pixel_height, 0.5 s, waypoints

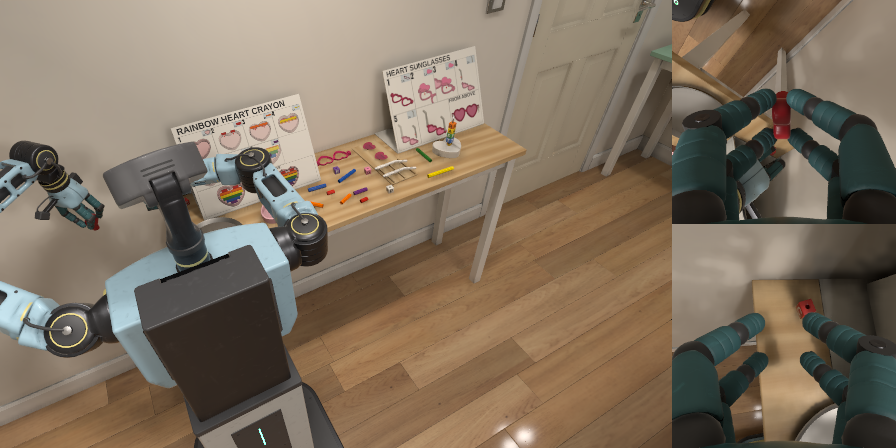R -562 830 1034, -12 75 65, 91 -18 37, 28, tips 19 -22 131, 19 22 131, -19 22 131, -19 -22 131. L -667 725 826, 5 98 18, -95 -1 30, 7, tips 19 10 130, 19 -14 131, -19 -13 131, -19 11 131. Base. Camera 923, -3 68 73, 100 4 0

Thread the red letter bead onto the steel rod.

R172192056501499501501t500500500m500500500r500500500 L084218202499498500493t500491496i500519492m500517492r500484493 B500500500
